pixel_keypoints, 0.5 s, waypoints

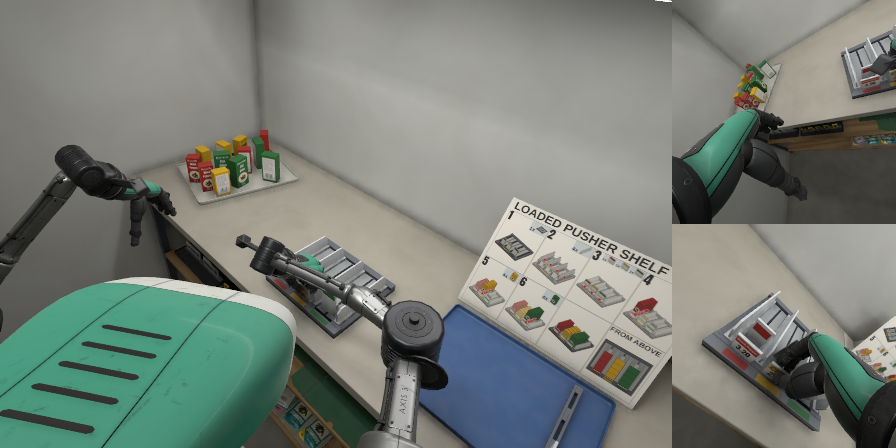R -85 160 978, 1 78 62, 61 -49 62, 0, tips 20 41 123, 25 55 126, 7 53 125, -10 43 56, -22 42 51. L -404 3 862, -6 80 60, -32 56 -77, 96, tips 15 12 123, 21 -106 124, 4 -106 125, -13 -107 122, -28 -104 102. Base. Camera 772, 6 -80 -60

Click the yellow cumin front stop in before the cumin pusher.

R463544503463600504468593504t500529485i494480491m498484491r500500500l501499500 L306430504301522503335479503 B500500500
